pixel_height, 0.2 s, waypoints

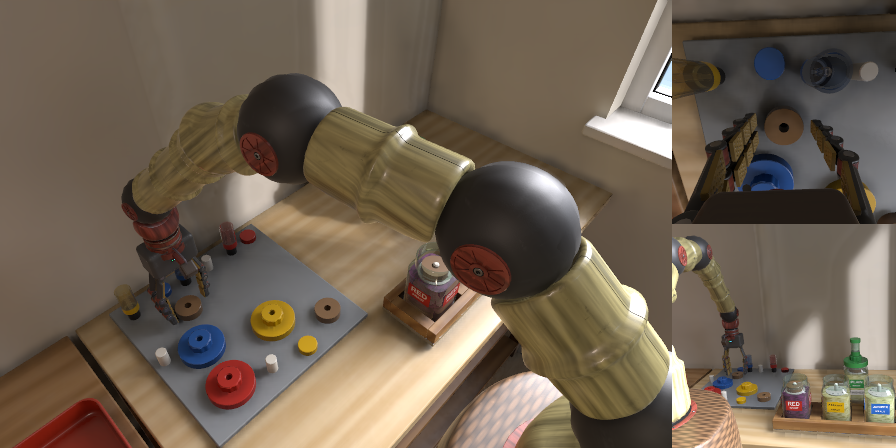R -314 807 609, 0 100 0, 70 0 72, 72. Base. Camera 854, -1 70 72, 100 1 0

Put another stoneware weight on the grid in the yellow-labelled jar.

R185299047500500500472
